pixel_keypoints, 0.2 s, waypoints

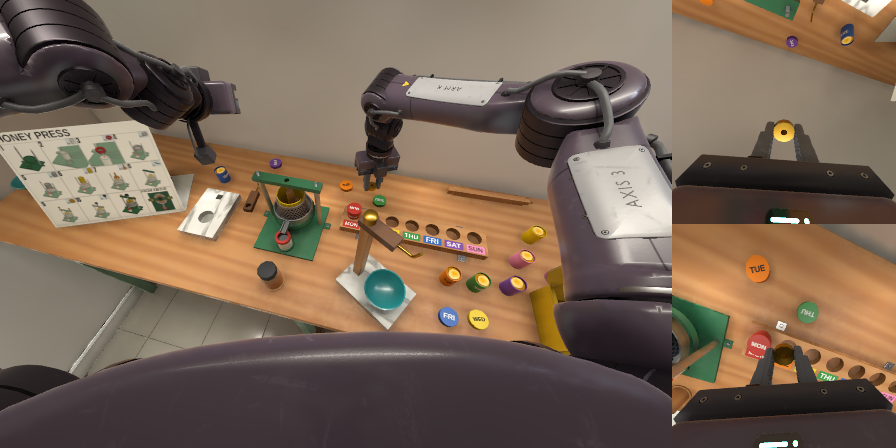R 111 -119 690, 0 54 84, 98 -18 12, 27. L -233 -254 470, -2 -43 90, -100 4 0, 27. Base. Camera 657, 0 -54 -84

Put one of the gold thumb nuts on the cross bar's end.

R541394500531442503538440498 L362315528389331532398331532 B500500500
